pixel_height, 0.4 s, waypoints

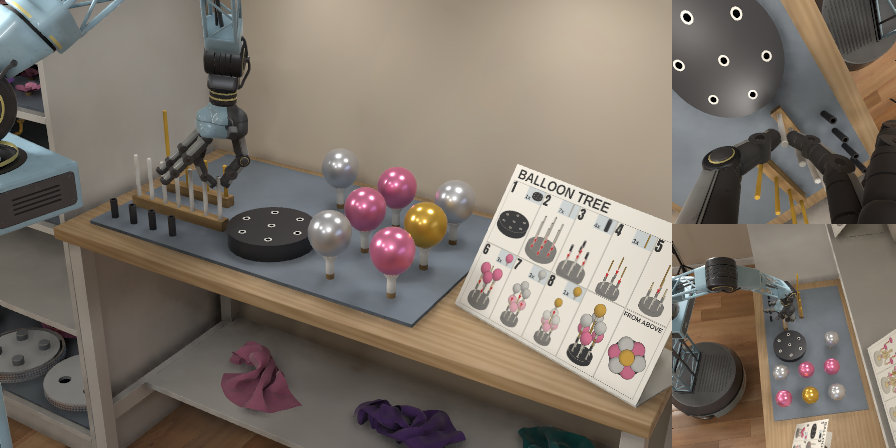R -263 774 1870, -10 99 -3, -95 -11 -31, 6, tips 0 -16 176, 30 123 159, 0 13 179, -30 123 159. Camera 910, 0 43 90, 100 0 0

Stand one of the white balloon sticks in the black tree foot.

R217175140500500500494t500521489i500488510m500468482r500488510
